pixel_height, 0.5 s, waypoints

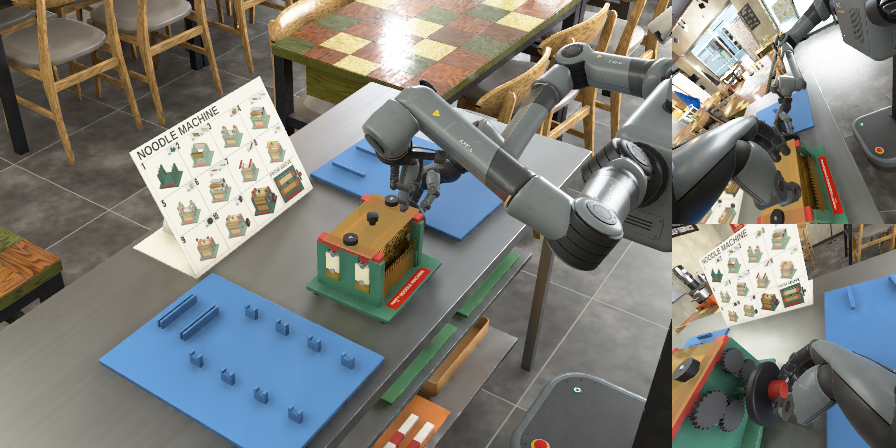R 174 1097 1558, -32 53 -78, -76 35 55, 19, tips 17 31 122, 25 68 124, 6 65 123, -14 61 121. L 132 894 1319, 0 100 -1, -27 -1 -96, 40, tips 17 -18 124, 26 -74 125, 6 -75 125, -15 -76 121. Base. Camera 1172, 0 59 81, 100 0 0

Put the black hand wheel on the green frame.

R411212077500501499485t505524491i499482494m500493497r500500500 L406194278500501500499t501499500i500500500m500500500r500500500
